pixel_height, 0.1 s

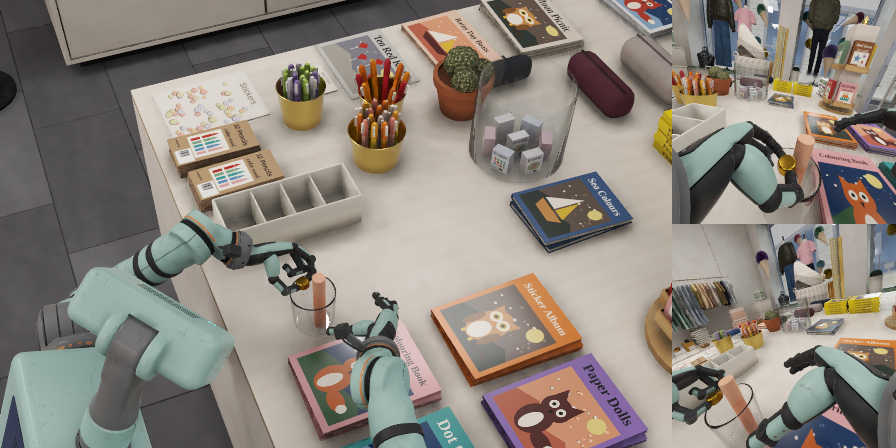R 27 1187 910, -57 51 65, 75 0 66, 81, tips 13 -11 103, 18 89 104, 3 90 105. L -57 1212 990, 60 59 -54, -67 0 -74, 10, tips 15 -23 91, 15 -53 92, 5 -38 54. Camera 1317, 0 73 68, 100 0 0

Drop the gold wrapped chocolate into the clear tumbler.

R355314130t500500500i500500500m500500500 L305285105500500500490t501496498i501506498m500501501
